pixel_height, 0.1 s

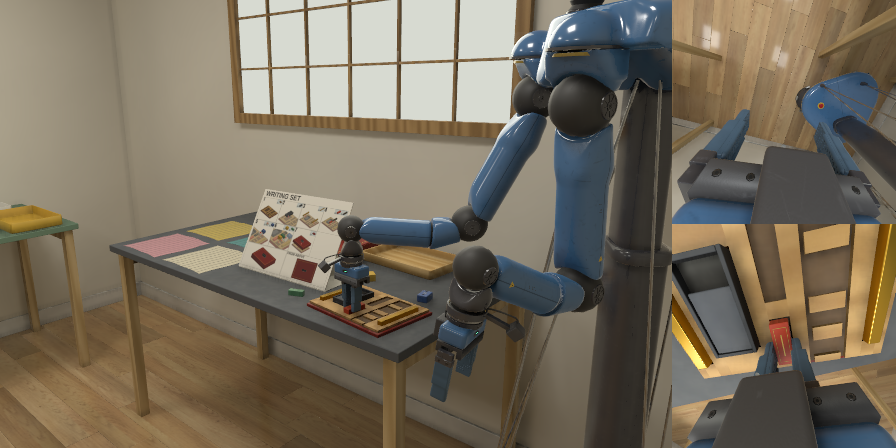R 35 618 1501, 0 100 0, 66 0 -75, 23. L 201 530 930, -12 99 10, 59 -1 81, 94. Base. Camera 654, 0 25 97, 100 2 0

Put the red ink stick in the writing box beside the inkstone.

R351305033500500500477 L451379124 B500500500
